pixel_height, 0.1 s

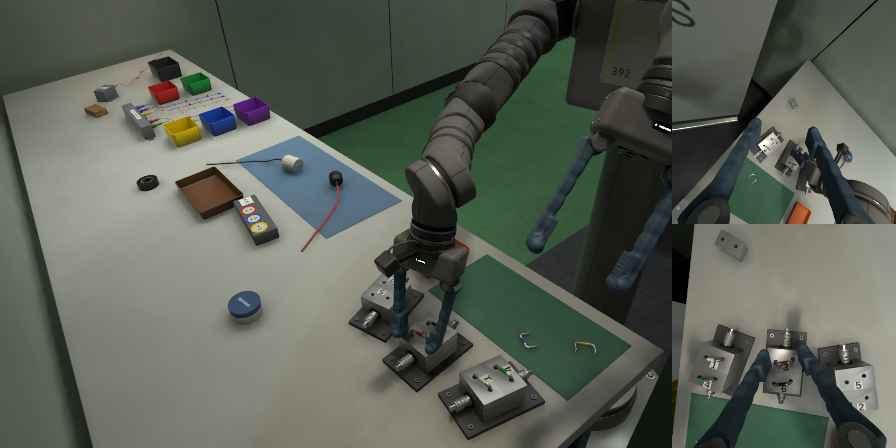R 59 597 505, -16 96 -21, -79 0 62, 42. L 210 348 377, -50 79 -36, -84 -33 43, 70. Camera 667, -7 59 80, 99 11 0

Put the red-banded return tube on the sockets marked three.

R415330075500500500501 L579256320
